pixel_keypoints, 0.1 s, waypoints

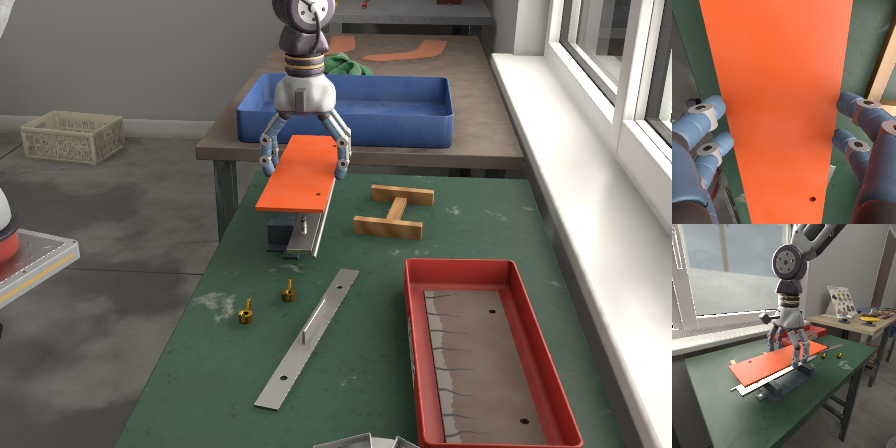R -46 -93 1229, 1 91 42, 99 4 -11, 93, tips 18 -57 147, 18 52 147, -18 53 147, -18 -56 147. Base. Camera 532, 0 -91 -42

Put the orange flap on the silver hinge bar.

R453322502425429501485432504t500504500i500489500m500489500r500514501 B500500500
